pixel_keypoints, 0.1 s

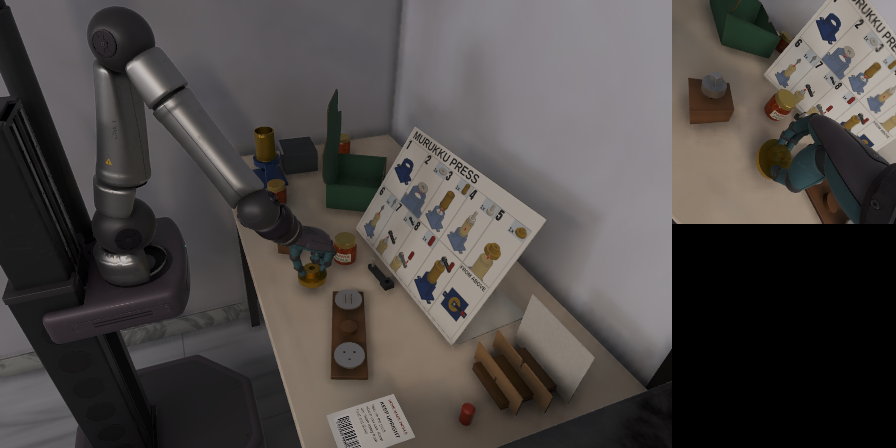R -54 96 1014, 0 81 59, 84 -32 44, 29, tips 15 25 124, 23 69 125, 6 68 125, -10 41 57, -21 41 52. Base. Camera 731, 1 -81 -59

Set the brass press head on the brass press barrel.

R468469492465542493476531492t502523493i498487497m500490497r499501500l500501499
